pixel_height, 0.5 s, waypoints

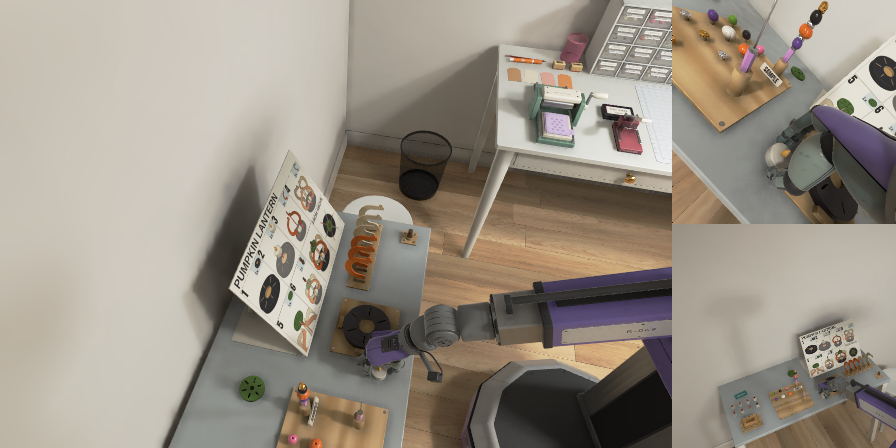R 109 1050 408, 1 100 0, -100 1 1, 36, tips 15 23 122, 24 73 123, 6 74 123, -9 32 79, -18 32 70. Base. Camera 1070, 1 78 63, 100 -1 0

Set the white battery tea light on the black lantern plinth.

R379367032500500500479t501513496i499488498m500489498r500499496l501500496
